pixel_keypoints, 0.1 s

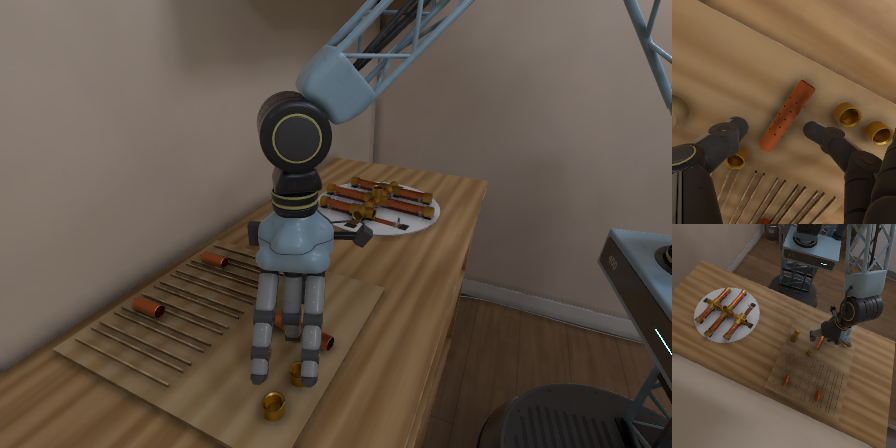R -55 136 565, -2 89 46, -6 45 -89, 63, tips 0 -54 176, 30 124 157, 0 33 178, -30 125 157. Base. Camera 437, 1 -88 -47

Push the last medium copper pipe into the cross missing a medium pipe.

R459529499471609489454654513t500510500i500500500m500494500r500500500 B500500500
